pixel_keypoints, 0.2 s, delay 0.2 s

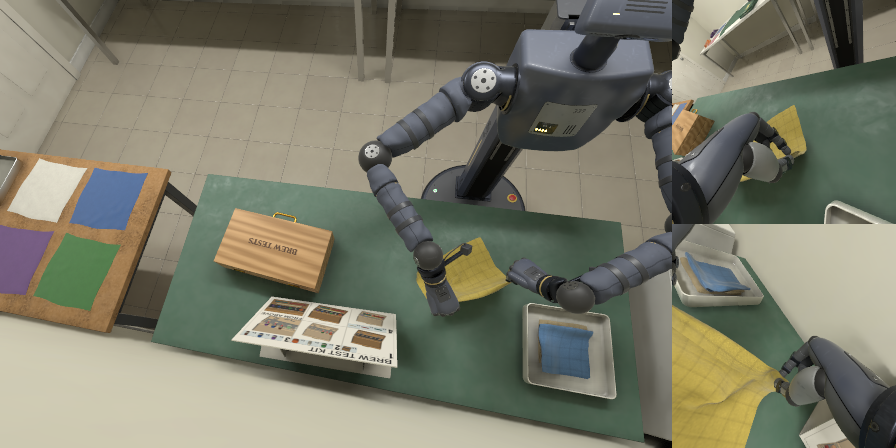R 317 235 1002, 16 38 91, 37 83 -42, 0, tips 16 40 123, 16 54 124, 7 45 62, -10 43 56, -22 42 51. L 537 159 1007, 13 40 91, 49 77 -41, 0, tips 16 -39 123, 17 -54 124, 7 -45 63, -10 -43 56, -22 -42 51. Base. Camera 1960, -10 -35 -93

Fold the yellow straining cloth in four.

R612608504604611507607620508t500506498i501494498m500500500r500500500l500500500 L693557510679576512674568511t501495499i501505498m500500500r500500500l500500500 B500500500
